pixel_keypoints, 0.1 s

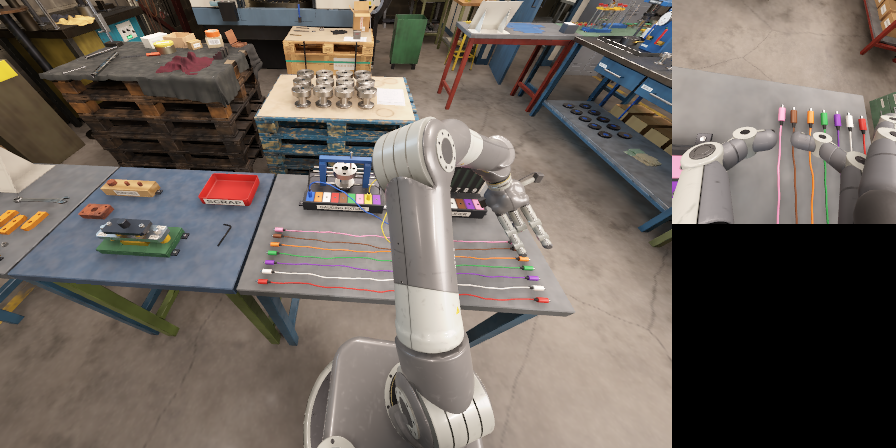R 573 -3 752, 59 64 50, -6 65 -76, 16, tips 0 -21 158, 30 122 159, 0 18 160, -30 124 157. Base. Camera 676, 0 -63 -77

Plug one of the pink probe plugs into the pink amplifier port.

R665471524670501526677515518t500500500i500502498m500500500r500500500 B500500500
